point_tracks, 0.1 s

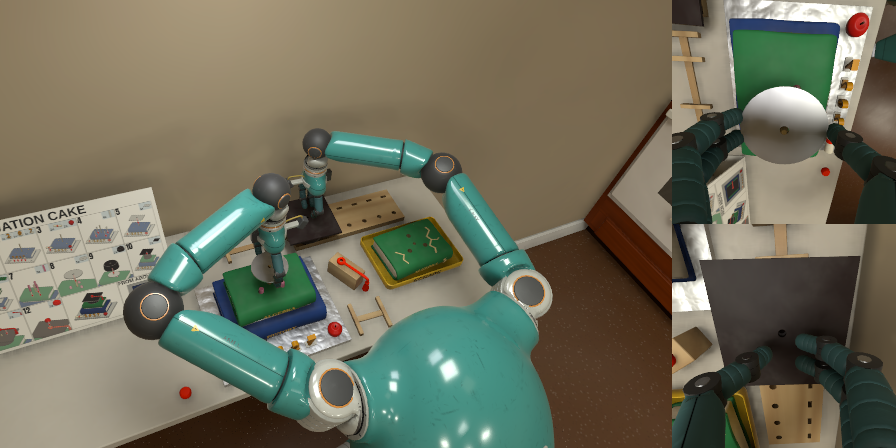R -68 -43 1382, -10 63 77, -40 -73 55, 21, tips 0 -20 146, 12 19 147, -12 18 147. L -148 91 1134, -11 65 75, 40 72 -56, 78, tips 0 50 146, 12 -46 147, -12 -46 147. Base. Camera 1133, 11 -64 -76
0: (313.3, 176.3, 1.290)
1: (313.2, 212.6, 1.371)
2: (307.5, 201.9, 1.394)
3: (0.000, -0.020, 0.146)
4: (0.012, 0.019, 0.147)
5: (-0.012, 0.018, 0.147)
10: (269.8, 229.3, 1.044)
11: (276.4, 280.6, 1.107)
12: (262.0, 247.0, 1.162)
13: (0.000, 0.050, 0.146)
14: (0.012, -0.046, 0.147)
15: (-0.012, -0.046, 0.147)
base: (0.000, 0.000, 0.000)

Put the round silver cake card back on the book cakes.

0: (313.3, 176.3, 1.290)
1: (313.2, 212.7, 1.371)
2: (307.5, 201.8, 1.394)
3: (0.000, -0.019, 0.146)
10: (269.4, 231.3, 1.050)
11: (274.8, 279.4, 1.117)
12: (262.7, 251.2, 1.163)
13: (0.000, 0.047, 0.146)
14: (0.012, -0.043, 0.147)
15: (-0.012, -0.044, 0.147)
